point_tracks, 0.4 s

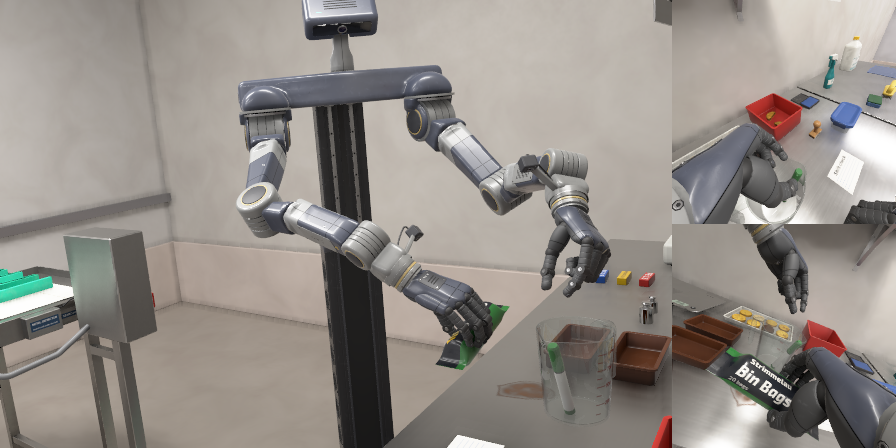R 234 190 1074, 45 86 25, 69 -16 -70, 45, tips 15 16 124, 21 75 126, 4 75 126, -13 75 122, -28 72 109. L 354 97 981, -42 90 -7, -43 -14 89, 17, tips 15 -25 125, 15 -69 125, 6 -44 74, -10 -41 66, -22 -39 59. Camera 531, -9 -98 -19
0: (441.1, 274.3, 1.044)
1: (453.6, 332.4, 1.097)
2: (485.0, 331.2, 1.052)
3: (0.015, 0.016, 0.124)
4: (0.021, 0.075, 0.126)
5: (0.004, 0.075, 0.126)
6: (-0.013, 0.075, 0.122)
7: (-0.028, 0.072, 0.109)
10: (587.4, 216.2, 0.989)
11: (548.9, 281.6, 0.998)
12: (566.3, 286.9, 0.965)
13: (0.015, -0.025, 0.125)
14: (0.015, -0.069, 0.125)
15: (0.006, -0.044, 0.074)
16: (-0.010, -0.041, 0.066)
17: (-0.022, -0.039, 0.059)

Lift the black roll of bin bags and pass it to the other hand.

0: (425.1, 258.0, 1.019)
1: (453.6, 304.3, 1.084)
2: (475.3, 304.8, 1.044)
3: (0.016, 0.034, 0.121)
4: (0.021, 0.065, 0.124)
5: (0.004, 0.069, 0.124)
6: (-0.012, 0.072, 0.121)
7: (-0.028, 0.071, 0.109)
10: (566.2, 161.0, 0.992)
11: (528.5, 227.6, 1.006)
12: (549.7, 232.2, 0.967)
13: (0.015, -0.016, 0.125)
14: (0.015, -0.077, 0.125)
15: (0.006, -0.044, 0.075)
17: (-0.021, -0.039, 0.060)
